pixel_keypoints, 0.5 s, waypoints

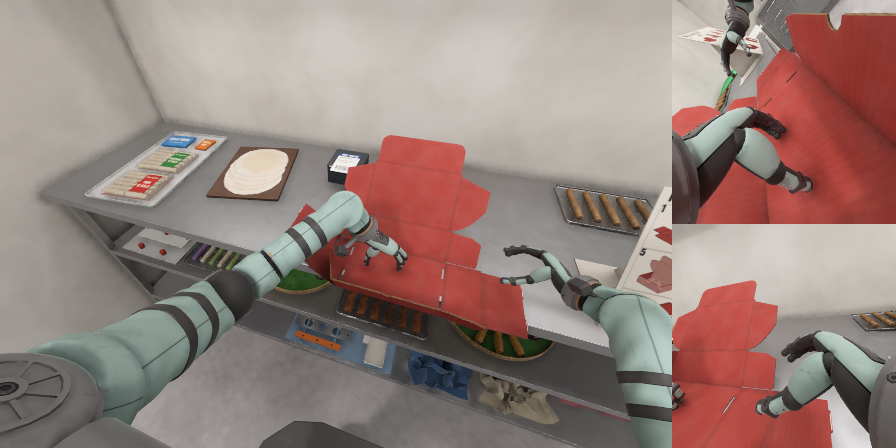R 376 91 603, -70 11 70, 45 -69 56, 68, tips 12 -1 104, 18 80 105, 3 80 105. L 120 104 701, 4 67 74, -99 -9 13, 68, tips 12 2 105, 17 -79 105, 3 -78 105. Base. Head 19 41. Camera 1442, -2 -71 -70

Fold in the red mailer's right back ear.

R747583513668584528683543519t500500500i500501500m500500500 L549518512527559511563566510t502499500i502499500m500497501 B500500500 E499500
